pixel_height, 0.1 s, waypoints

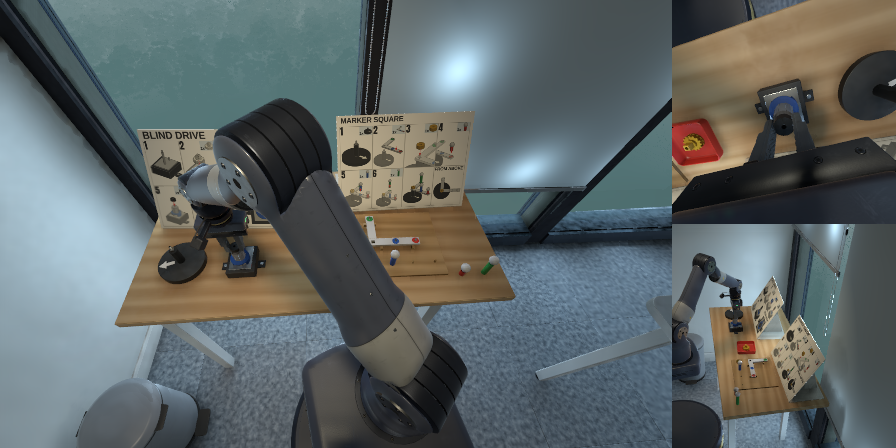R -267 617 406, 0 100 0, -100 0 -10, 25. Head -14 52. Camera 719, 0 79 61, 100 0 0

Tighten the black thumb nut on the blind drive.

R233245102500530502495 E502500
